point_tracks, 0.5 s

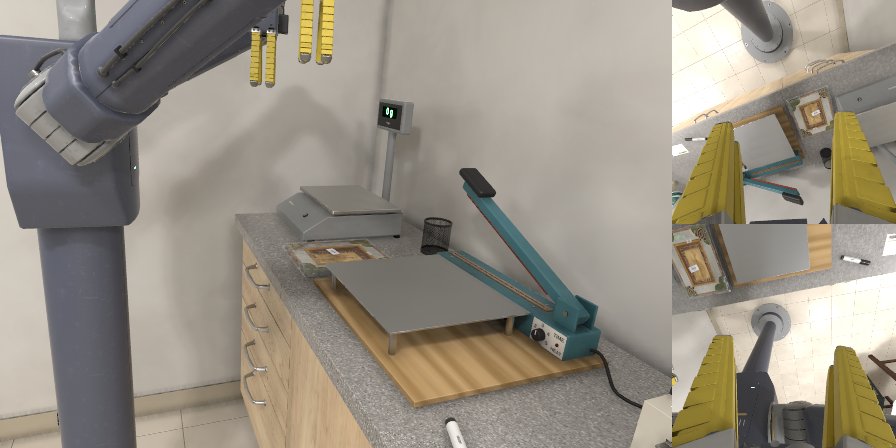R -36 -255 765, -7 95 29, 9 30 -95, 110. L -156 -295 1033, -7 95 29, -10 -30 95, 110. Camera 479, 7 -95 -29
0: (317.0, -21.4, 0.730)
1: (310.6, 62.6, 0.827)
2: (314.4, 61.1, 0.704)
10: (264.0, 24.9, 0.998)
11: (263.7, 84.4, 1.095)
12: (260.8, 85.8, 0.971)

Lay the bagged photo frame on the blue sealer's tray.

10: (264.0, 36.6, 1.047)
11: (265.5, 95.1, 1.114)
12: (264.5, 92.2, 1.026)
